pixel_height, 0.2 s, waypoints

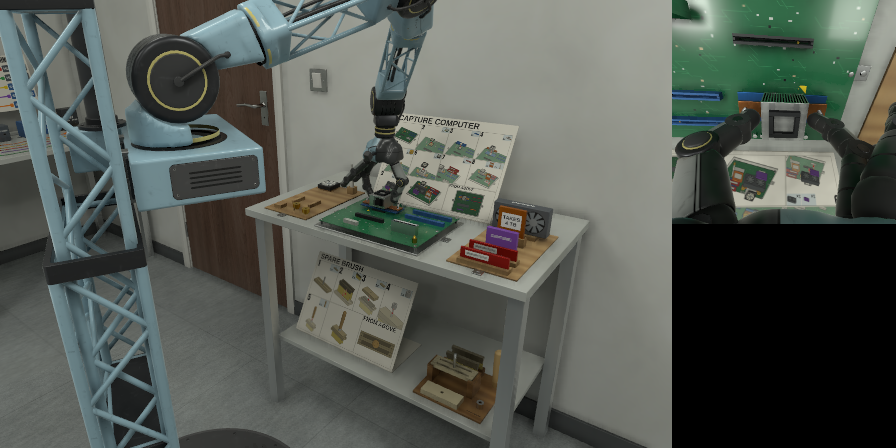R 131 501 1468, -3 100 2, -78 -3 62, 61, tips 0 -43 176, 30 124 157, 0 41 178, -30 125 157. Base. Camera 570, -1 38 93, 100 2 0

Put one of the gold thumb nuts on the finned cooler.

R378182099500500500493t500505500i500499501m500495500r500499500 B500500500
